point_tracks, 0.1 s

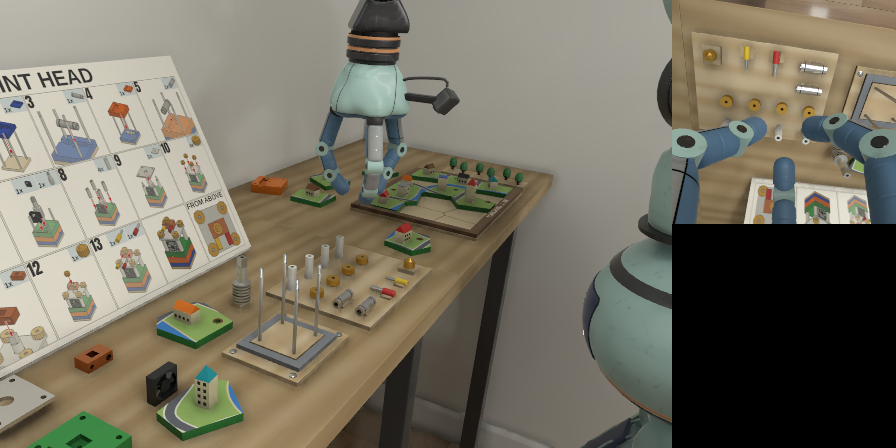R 32 -46 759, -6 93 37, -78 19 -60, 32, tips 0 -24 147, 21 12 146, -21 12 147. Base. Camera 380, 7 -93 -36
0: (369.2, 86.1, 0.715)
1: (377.0, 182.2, 0.775)
2: (344.8, 188.7, 0.744)
3: (0.000, -0.024, 0.147)
4: (0.021, 0.012, 0.146)
5: (-0.021, 0.012, 0.147)
base: (0.000, 0.000, 0.000)

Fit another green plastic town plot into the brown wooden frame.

0: (341.9, 92.8, 0.665)
1: (349.4, 194.3, 0.727)
2: (318.8, 203.6, 0.690)
3: (0.000, -0.024, 0.146)
5: (-0.021, 0.013, 0.146)
